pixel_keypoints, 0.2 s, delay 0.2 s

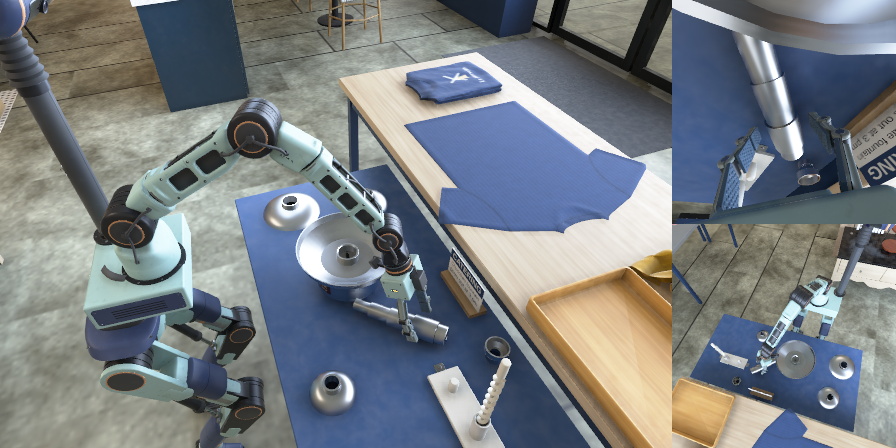R 205 240 1107, 34 79 52, 47 -62 63, 84. Base. Camera 991, -4 -73 -68

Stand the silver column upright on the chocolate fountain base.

R570597506574671505589624505
